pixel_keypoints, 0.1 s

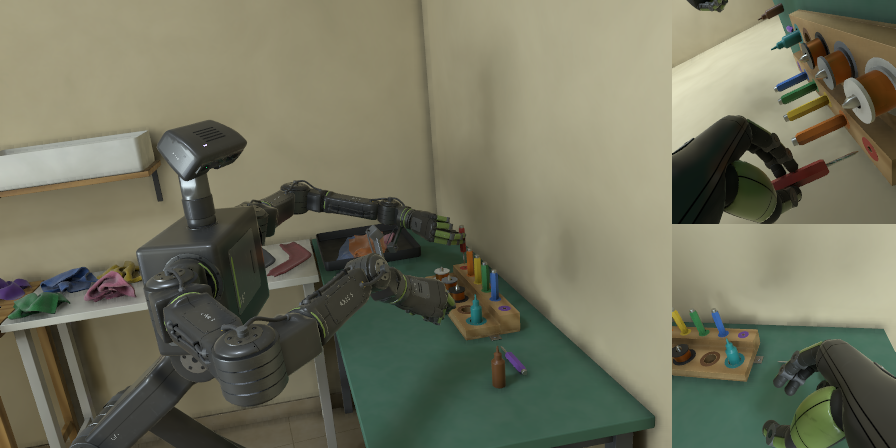R 182 172 1142, 12 55 83, 99 -10 -8, 35, tips 15 22 124, 24 72 126, 6 71 125, -10 40 66, -22 39 60. L 341 35 1558, 99 14 -2, 6 -26 96, 13, tips 15 -33 125, 24 -60 126, 6 -61 126, -10 -42 56, -22 -42 51. Base. Camera 663, -12 -95 -29

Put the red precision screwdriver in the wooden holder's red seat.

R588584500574627500603623500t500500500i500501500m500501500l501500499 L579510502620518498622521506t502484495i498509497m499506497r500500501l501501501 B500500500
